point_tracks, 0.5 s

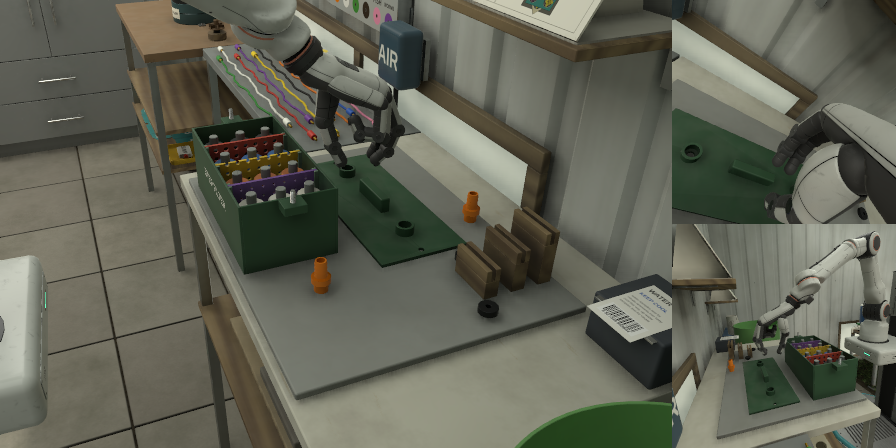R 37 -120 1124, 6 85 52, 98 -16 13, 36, tips 21 37 177, 34 95 178, 9 95 178, -14 57 94, -30 56 85. Base. Camera 612, 0 -85 -52
0: (353.3, 85.5, 1.062)
1: (340.7, 155.3, 1.121)
2: (372.8, 150.6, 1.128)
3: (0.021, 0.037, 0.177)
4: (0.034, 0.095, 0.178)
5: (0.009, 0.095, 0.178)
6: (-0.014, 0.057, 0.094)
7: (-0.030, 0.056, 0.085)
base: (0.000, 0.000, 0.000)

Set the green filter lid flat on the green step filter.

0: (371.9, 110.3, 1.106)
1: (359.4, 176.9, 1.163)
2: (387.6, 169.3, 1.180)
7: (-0.030, 0.055, 0.085)
